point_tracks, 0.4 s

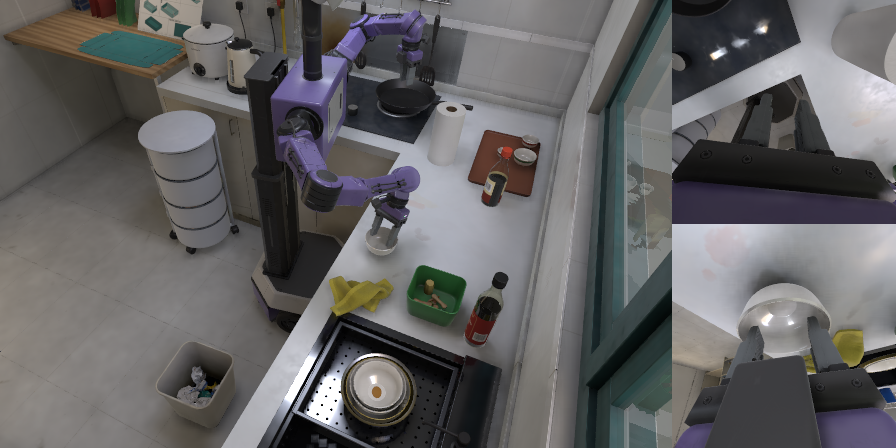R 150 41 1462, -28 84 46, 71 50 -49, 56. L 271 -556 1733, -1 71 70, 51 61 -61, 30. Base. Camera 1899, 2 -71 -70
0: (393.8, 203.8, 1.407)
1: (372.4, 229.8, 1.480)
2: (390.2, 241.9, 1.443)
10: (409.3, 47.8, 1.649)
11: (409.3, 81.3, 1.718)
12: (401.4, 75.9, 1.749)
base: (0.000, 0.000, 0.000)

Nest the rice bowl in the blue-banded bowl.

0: (392.9, 205.8, 1.411)
1: (368.6, 229.5, 1.491)
2: (392.7, 245.9, 1.441)
